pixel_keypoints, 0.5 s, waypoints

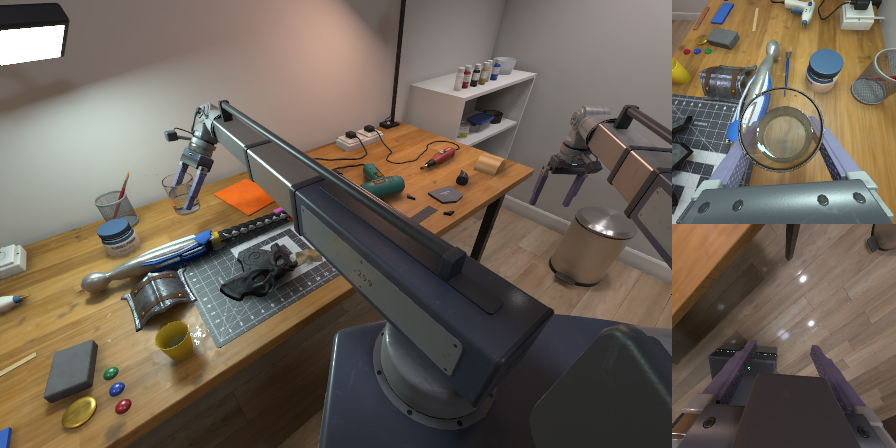R 624 -66 889, 2 79 62, 99 6 -11, 80. L -422 -64 828, -39 92 7, -77 -37 51, 71. Camera 1313, -2 -79 -62

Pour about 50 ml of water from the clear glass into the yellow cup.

R730409500 L361398522338451520353465527
